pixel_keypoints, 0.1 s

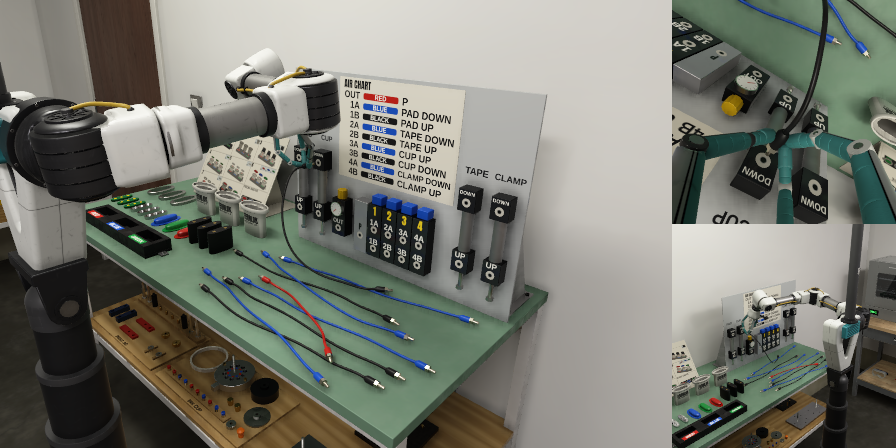R -89 -168 1389, 28 71 65, -74 -26 61, 8, tips 0 -16 199, 5 5 198, -5 5 198. Base. Camera 668, 1 -92 -38

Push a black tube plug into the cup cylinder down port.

R455354505472409507467407503t500524491i495484495m503485496
